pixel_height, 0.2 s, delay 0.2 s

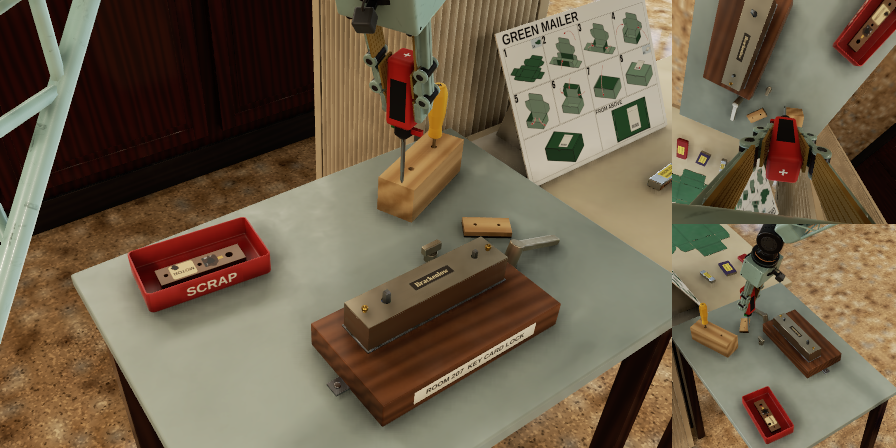R 100 506 913, 18 95 27, -82 -1 57, 41. Base. Camera 778, 0 63 78, 100 0 0

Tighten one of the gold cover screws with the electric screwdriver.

R392135272498500502491 B500500500
